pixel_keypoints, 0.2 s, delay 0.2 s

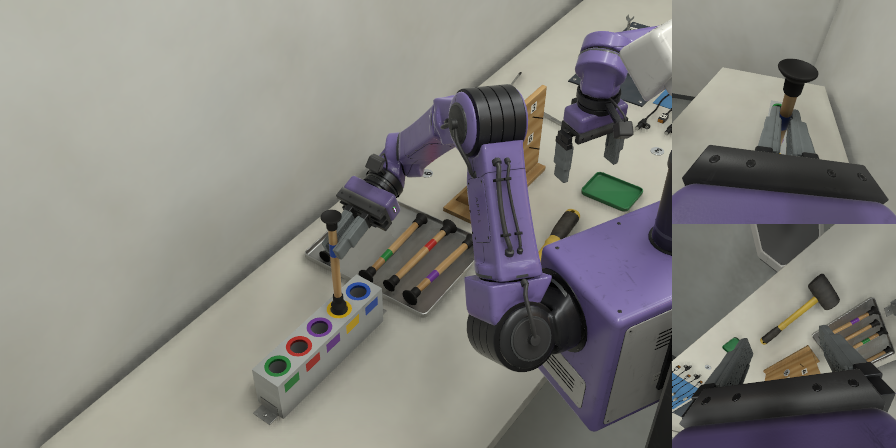R 435 -105 1499, 6 74 67, -91 32 -27, 94. L -1 38 1448, -59 76 -28, -76 -40 51, 14. Base. Camera 1235, -6 -74 -67

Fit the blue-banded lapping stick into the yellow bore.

R757323500 L539463508495540505503547510 B500500500
